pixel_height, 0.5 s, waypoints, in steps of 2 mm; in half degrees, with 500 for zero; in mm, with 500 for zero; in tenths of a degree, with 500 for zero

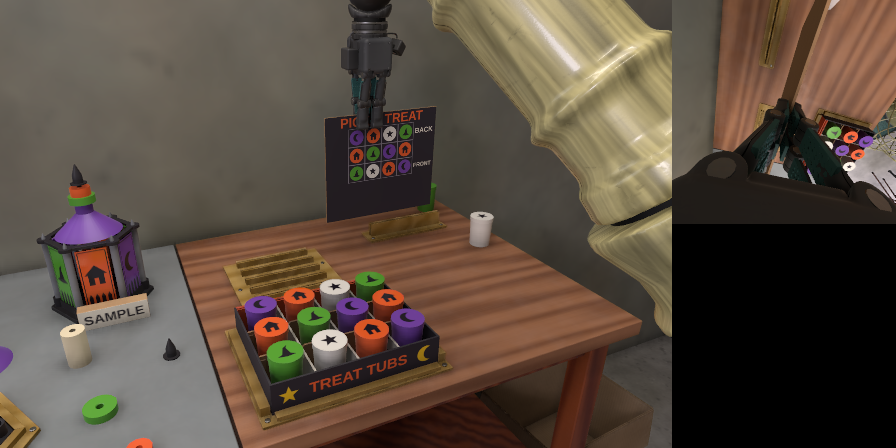R 57 213 974, -1 100 1, 39 1 -92, 2. Base. Camera 1302, -1 40 92, 100 1 0

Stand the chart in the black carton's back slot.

R310144542499500499498 B500500500
